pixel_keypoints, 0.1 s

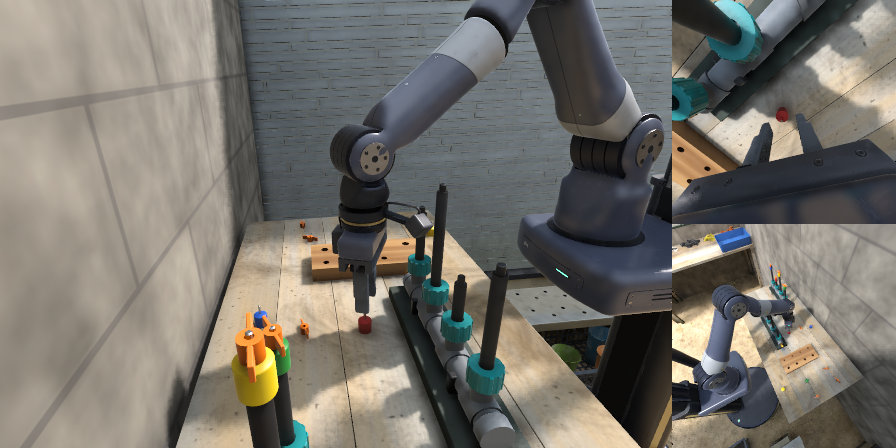R 46 112 581, 5 92 39, -30 39 -87, 36. Base. Camera 401, -4 -92 -39

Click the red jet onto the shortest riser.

R527504511532593511523623512
